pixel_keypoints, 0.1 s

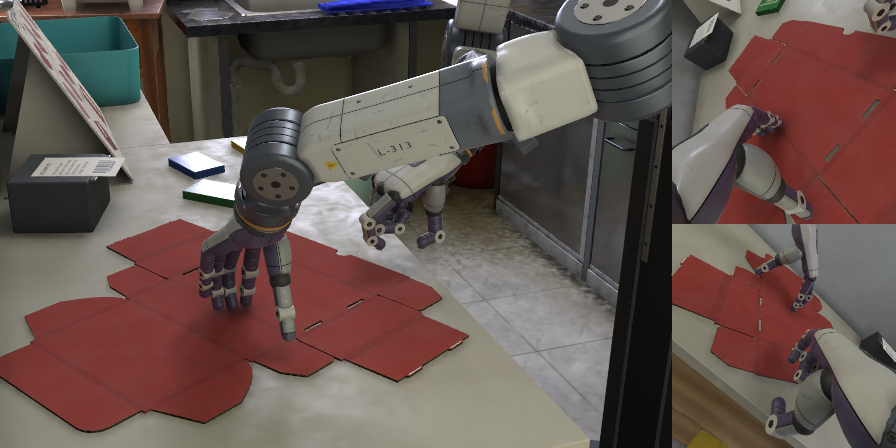R 79 34 1210, -15 94 31, -87 3 -49, 30, tips 16 16 107, 16 79 107, 6 44 74, -10 40 66, -22 39 60. L -80 97 1064, 6 95 29, 50 22 -84, 96, tips 15 12 123, 21 -106 124, 4 -106 125, -13 -107 122, -28 -104 102. Base. Camera 1311, 0 -92 -39

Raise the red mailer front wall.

R574400501573537500542539502t501500500i500500500m500500500r500500499l500500500 L417478502452658500406613501t500500500m500499500 B500500500
